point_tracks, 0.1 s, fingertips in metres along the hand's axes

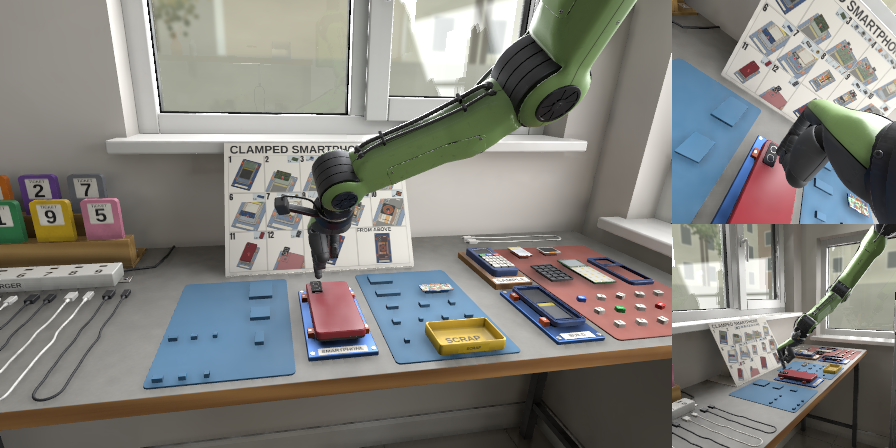R -30 90 713, -2 95 32, -14 -32 94, 0, tips 21 44 81, 17 48 125, 6 44 74, -10 40 66. Base. Camera 375, 2 -95 -32
0: (319.2, 209.1, 0.674)
1: (319.3, 274.1, 0.703)
2: (318.2, 269.3, 0.722)
3 thumb: (0.021, 0.044, 0.081)
4 index: (0.017, 0.048, 0.125)
5 middle: (0.006, 0.044, 0.074)
6 ring: (-0.010, 0.040, 0.066)
base: (0.000, 0.000, 0.000)

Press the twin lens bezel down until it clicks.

0: (319.0, 218.9, 0.680)
1: (319.1, 282.9, 0.709)
2: (318.0, 278.0, 0.727)
4 index: (0.017, 0.049, 0.125)
